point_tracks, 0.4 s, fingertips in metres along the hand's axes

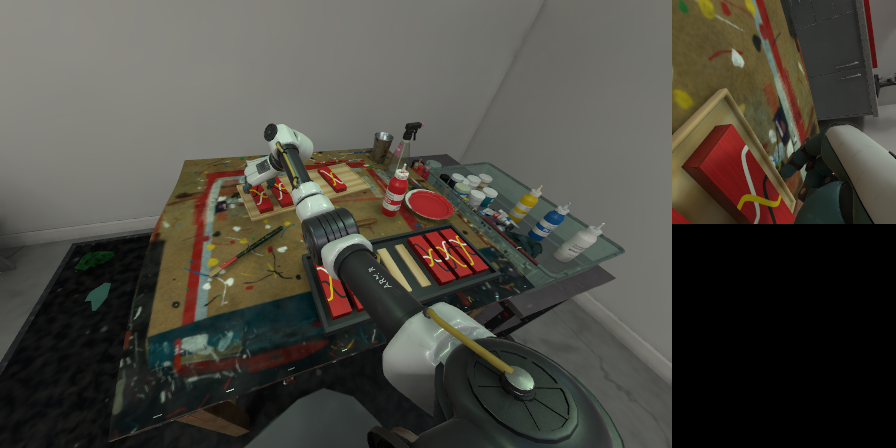R -260 -118 752, -35 27 90, -86 29 -42, 36, tips 15 12 124, 15 81 125, 6 43 74, -10 40 66, -22 40 59. Base. Head -39 37. Camera 510, 10 -71 -69
0: (259.1, 170.9, 0.645)
1: (265.8, 186.1, 0.764)
2: (249.0, 189.8, 0.741)
3 thumb: (0.015, 0.012, 0.124)
4 index: (0.015, 0.081, 0.125)
5 middle: (0.006, 0.043, 0.074)
6 ring: (-0.010, 0.040, 0.066)
7 little: (-0.022, 0.040, 0.059)
base: (0.000, 0.000, 0.000)
head: (-0.680, 0.645)

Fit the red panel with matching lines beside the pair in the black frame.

0: (260.0, 176.2, 0.656)
1: (265.4, 190.6, 0.774)
2: (251.1, 193.9, 0.754)
3 thumb: (0.015, 0.017, 0.124)
4 index: (0.015, 0.076, 0.125)
7 little: (-0.021, 0.040, 0.059)
